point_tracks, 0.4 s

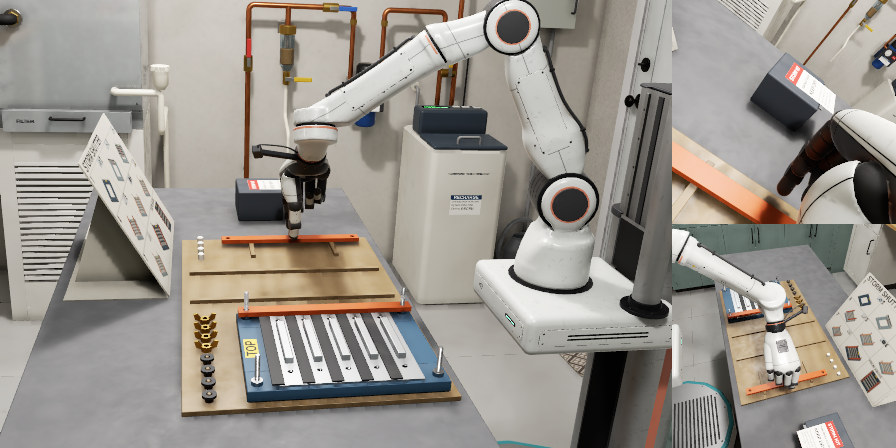R -98 5 1728, -5 94 34, -17 -34 92, 22, tips 22 36 177, 22 97 178, 9 62 105, -14 57 94, -30 55 84. Base. Camera 645, 5 -94 -34
0: (293.0, 173.5, 1.687)
1: (292.2, 228.4, 1.709)
2: (290.0, 221.9, 1.747)
3: (0.022, 0.036, 0.177)
4: (0.022, 0.097, 0.178)
5: (0.009, 0.062, 0.105)
6: (-0.014, 0.057, 0.094)
7: (-0.030, 0.055, 0.084)
base: (0.000, 0.000, 0.000)

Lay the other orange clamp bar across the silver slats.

0: (292.4, 182.3, 1.694)
1: (291.6, 236.8, 1.716)
2: (289.4, 230.2, 1.754)
4: (0.021, 0.096, 0.178)
